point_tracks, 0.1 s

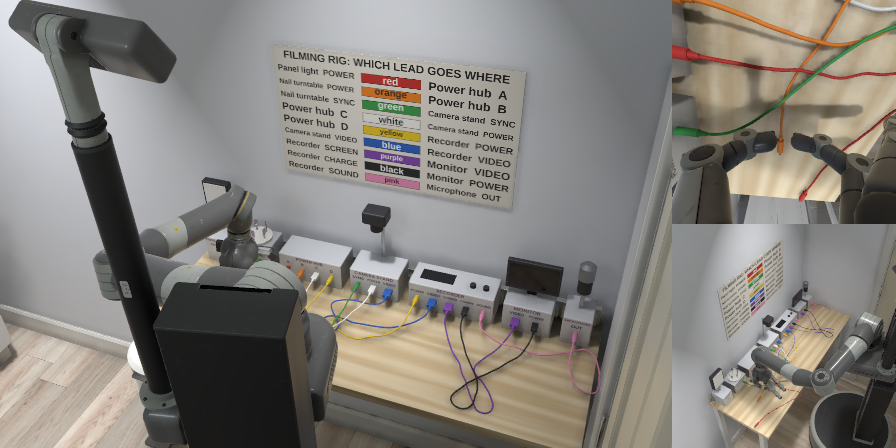R -254 177 1929, -3 81 58, -25 55 -79, 16, tips 0 -20 158, 30 124 157, 0 18 160, -30 125 157. Base. Camera 1312, -6 -81 -59
0: (239.4, 253.5, 1.859)
1: (243.7, 284.2, 1.943)
2: (239.0, 292.5, 1.915)
3: (0.000, -0.020, 0.158)
4: (0.030, 0.124, 0.157)
5: (0.000, 0.018, 0.160)
6: (-0.030, 0.125, 0.157)
base: (0.000, 0.000, 0.000)

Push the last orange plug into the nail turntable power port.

0: (232.1, 257.6, 1.874)
1: (236.7, 287.9, 1.958)
2: (232.0, 296.1, 1.929)
3: (0.000, -0.020, 0.157)
